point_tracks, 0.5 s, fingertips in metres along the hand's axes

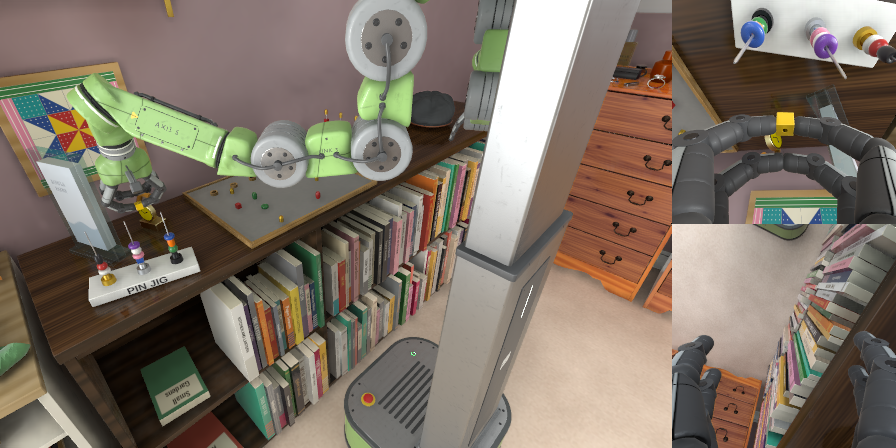R 482 -301 1271, 3 83 55, -93 -18 32, 126, tips 18 -74 147, 18 74 147, -18 74 147, -18 -74 147. L -437 -48 800, -19 61 77, -81 35 -47, 10, tips 18 13 130, 18 -12 131, -18 -6 129, -18 6 129. Base. Camera 549, -3 -83 -55
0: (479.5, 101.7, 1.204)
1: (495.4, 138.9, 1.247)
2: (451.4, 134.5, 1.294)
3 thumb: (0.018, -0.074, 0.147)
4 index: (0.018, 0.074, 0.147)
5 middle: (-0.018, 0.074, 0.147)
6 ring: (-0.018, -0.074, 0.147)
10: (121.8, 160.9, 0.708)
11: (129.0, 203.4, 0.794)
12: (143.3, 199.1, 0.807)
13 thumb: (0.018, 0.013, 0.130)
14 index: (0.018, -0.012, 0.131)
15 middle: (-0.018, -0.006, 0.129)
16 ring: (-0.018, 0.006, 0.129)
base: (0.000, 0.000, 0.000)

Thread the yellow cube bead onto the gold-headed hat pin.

0: (479.4, 101.6, 1.203)
1: (495.3, 138.8, 1.246)
2: (451.3, 134.5, 1.293)
10: (56.3, 172.2, 0.629)
11: (77.5, 216.5, 0.719)
12: (89.0, 213.7, 0.727)
13 thumb: (0.018, 0.010, 0.129)
14 index: (0.018, -0.006, 0.127)
15 middle: (-0.018, -0.002, 0.127)
16 ring: (-0.018, 0.001, 0.127)
